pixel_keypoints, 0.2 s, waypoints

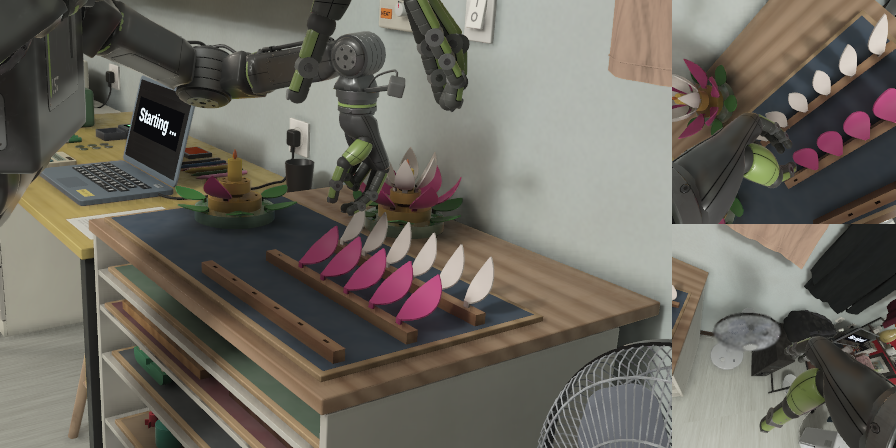R 29 -106 711, -3 96 29, 100 1 8, 96, tips 15 -12 123, 21 106 124, 4 106 125, -13 107 122, -28 104 102. L 10 -36 1380, -52 85 -5, -67 -44 -60, 20, tips 15 -29 125, 24 -65 125, 6 -65 125, -10 -40 66, -21 -39 60. Base. Camera 493, 4 -95 -29

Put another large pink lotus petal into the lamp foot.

R542102500463296500607301500 L547370501497460499516480501t500500500i500500500m500500500r500500500l500500500 B500500500
